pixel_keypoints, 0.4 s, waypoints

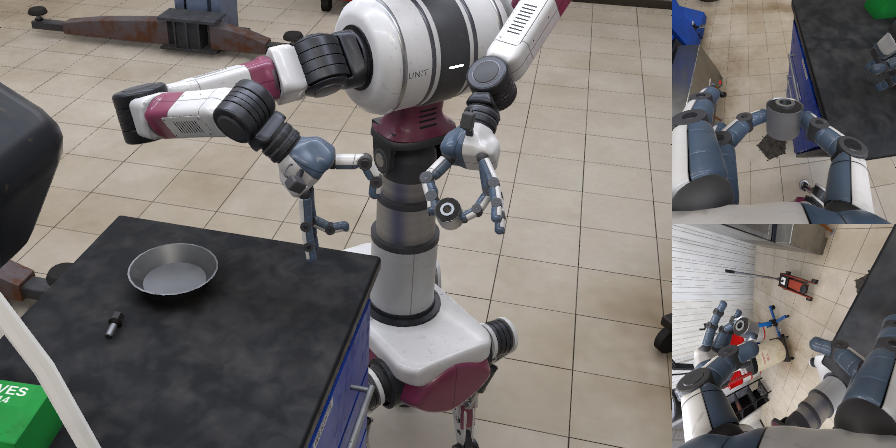R 38 -19 1257, 75 63 21, -66 67 32, 55, tips 0 -37 133, 23 103 129, 0 36 135, -23 103 129. L 180 -23 1283, -33 90 -30, -90 -21 39, 34, tips 0 27 144, 23 -78 145, 0 -25 146, -23 -78 145. Camera 824, 0 -84 -54

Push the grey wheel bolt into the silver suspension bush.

R435414499501490489470512515t500500500i500500501m500500500r500500501 L635379501602473497625481504t500475490i500500500m500537482r500500500
